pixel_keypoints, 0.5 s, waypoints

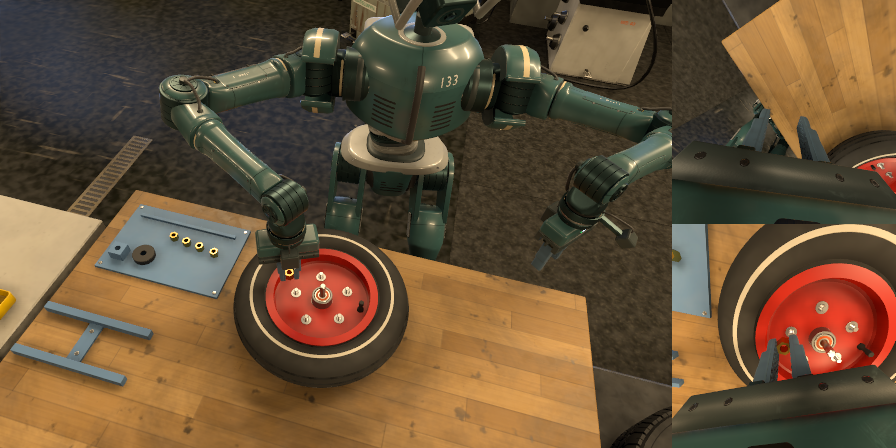R -93 98 920, -4 64 77, 98 -12 15, 16. L 407 64 890, -6 65 76, -82 40 -40, 39. Base. Camera 894, 5 -65 -76

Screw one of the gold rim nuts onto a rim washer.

R458536522455591518464586520 L736487500 B500500500
